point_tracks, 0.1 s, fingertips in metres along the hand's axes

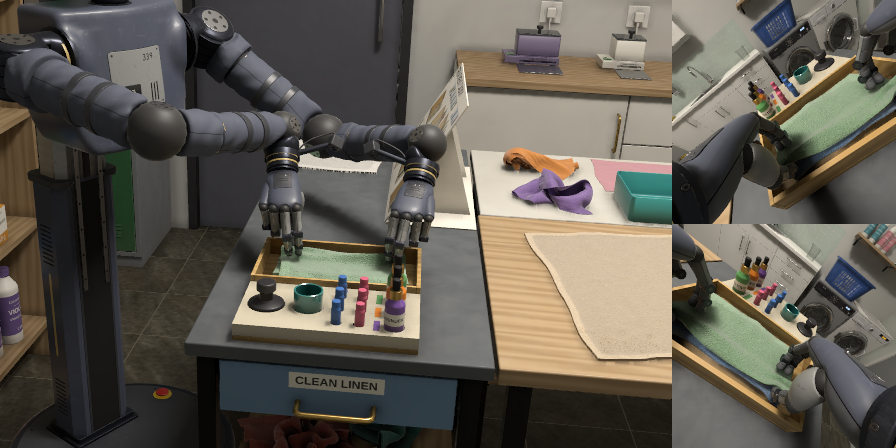R -76 39 1593, 6 96 27, 0 28 -96, 27, tips 15 26 124, 24 68 125, 6 68 125, -10 41 62, -22 40 56. L 107 55 1577, -16 96 22, 18 -19 96, 27, tips 15 -26 124, 24 -67 125, 6 -68 125, -10 -41 65, -21 -39 59. Base. Camera 689, 4 -93 -38
0: (288.4, 180.4, 1.560)
1: (293.8, 240.6, 1.616)
2: (292.5, 248.2, 1.571)
3 thumb: (0.015, 0.026, 0.124)
4 index: (0.024, 0.068, 0.125)
5 middle: (0.006, 0.068, 0.125)
6 ring: (-0.010, 0.041, 0.062)
7 little: (-0.022, 0.040, 0.056)
10: (406.0, 188.7, 1.550)
11: (395.9, 250.3, 1.599)
12: (392.9, 256.1, 1.554)
13 thumb: (0.015, -0.026, 0.124)
14 index: (0.024, -0.067, 0.125)
15 middle: (0.006, -0.068, 0.125)
16 ring: (-0.010, -0.041, 0.065)
17 little: (-0.021, -0.039, 0.059)
base: (0.000, 0.000, 0.000)

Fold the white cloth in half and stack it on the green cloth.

0: (288.5, 180.2, 1.559)
1: (294.0, 240.4, 1.615)
2: (292.6, 248.2, 1.568)
5 middle: (0.006, 0.067, 0.125)
6 ring: (-0.010, 0.041, 0.064)
7 little: (-0.021, 0.039, 0.058)
10: (405.8, 187.9, 1.549)
11: (395.8, 249.5, 1.598)
12: (392.7, 255.4, 1.552)
13 thumb: (0.015, -0.025, 0.124)
14 index: (0.024, -0.068, 0.125)
15 middle: (0.007, -0.068, 0.125)
16 ring: (-0.010, -0.041, 0.067)
